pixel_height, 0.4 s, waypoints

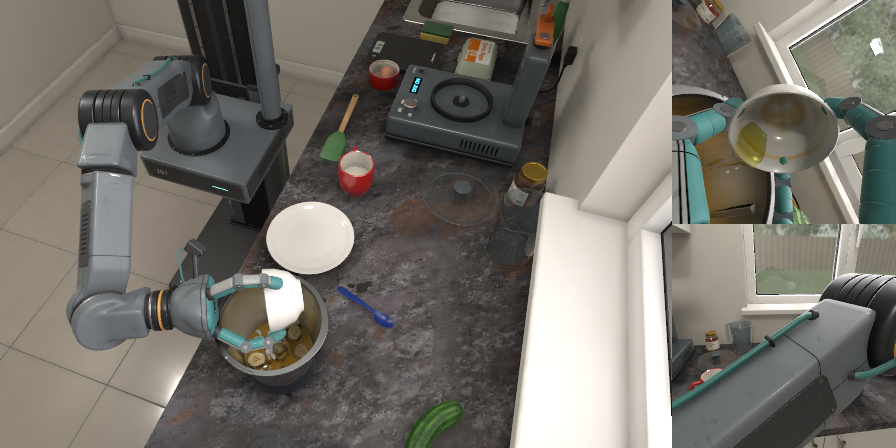R -94 658 329, 99 6 12, 13 -50 -86, 83, tips 0 -51 146, 44 24 146, -41 23 146. Camera 916, 0 81 58, 100 0 0

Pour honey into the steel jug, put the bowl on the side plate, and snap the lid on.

R281299255495500528485t500506500i486495498m514494498
